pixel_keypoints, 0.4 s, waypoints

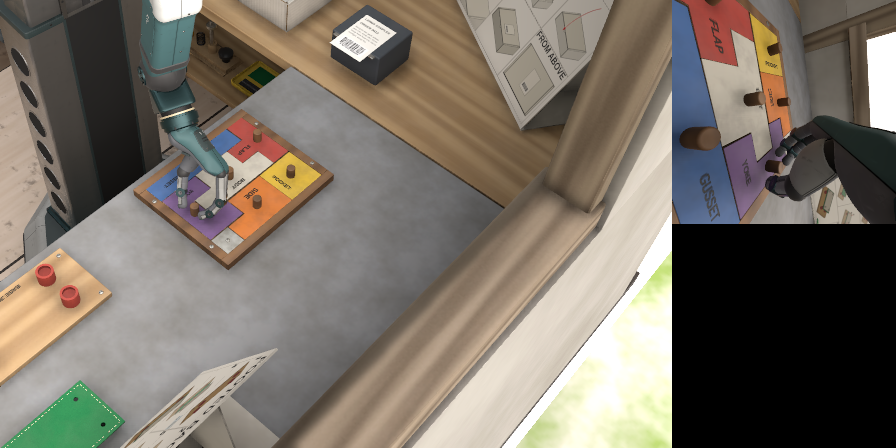R -242 -31 1593, -31 88 36, 90 39 -17, 28, tips 15 26 125, 24 70 125, 6 67 125. Base. Camera 1311, 7 -60 -80

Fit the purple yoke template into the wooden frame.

R376345474344435475371453474t500494500i500503500m500506500 B500500500
